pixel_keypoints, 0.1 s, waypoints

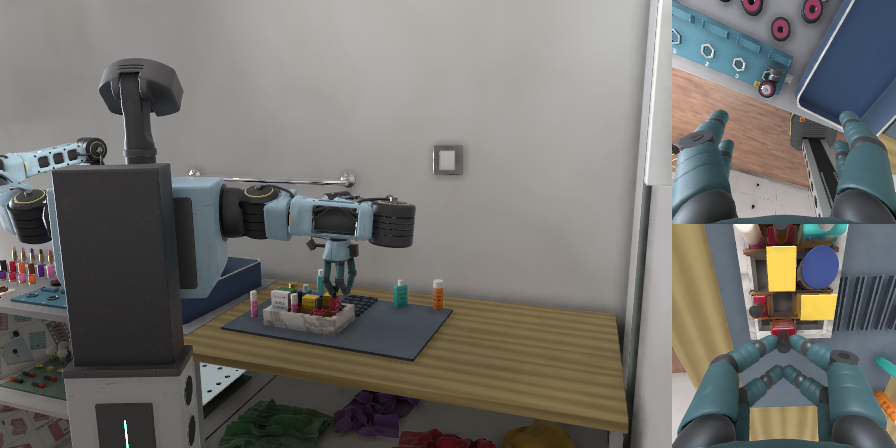R 11 168 1564, 4 98 21, 45 -20 87, 8, tips 19 -12 130, 19 12 131, -19 5 128, -19 -7 128. L -676 9 1728, 2 98 20, 100 -2 -1, 112, tips 19 66 131, 19 -66 131, -19 -66 131, -19 66 131. Base. Camera 599, -2 -98 -20

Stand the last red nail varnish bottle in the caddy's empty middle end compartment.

R502539502502608505505604500t500509496i500484493m500491496r500508496 L259441500 B500500500
